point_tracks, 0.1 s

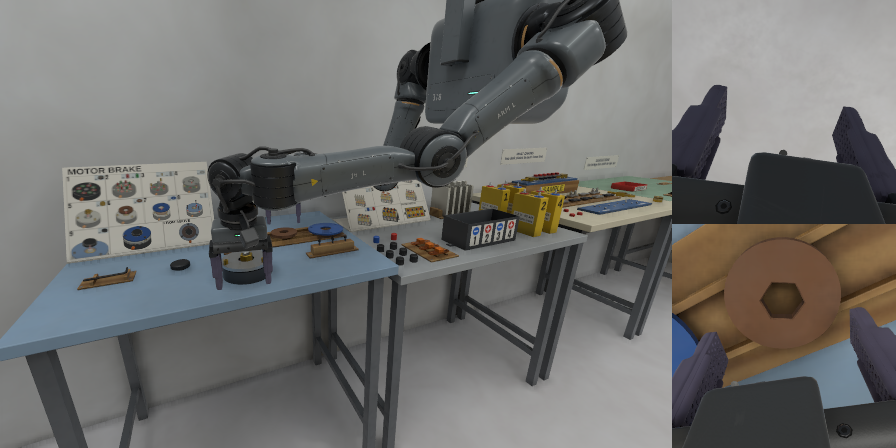R -188 -16 1135, 0 95 31, -99 4 -12, 94. L -183 108 624, -5 91 41, 96 -7 27, 82. Base. Camera 1238, 0 -95 -31
0: (281.0, 185.9, 1.098)
1: (298.8, 218.0, 1.142)
2: (266.9, 219.3, 1.128)
10: (238.3, 222.2, 0.575)
11: (269.1, 274.2, 0.638)
12: (216.0, 280.2, 0.611)
base: (0.000, 0.000, 0.000)

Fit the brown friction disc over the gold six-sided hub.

0: (281.1, 190.1, 1.113)
1: (298.6, 221.7, 1.157)
2: (267.2, 223.0, 1.143)
10: (238.2, 222.2, 0.575)
11: (269.1, 274.2, 0.638)
12: (215.9, 280.3, 0.610)
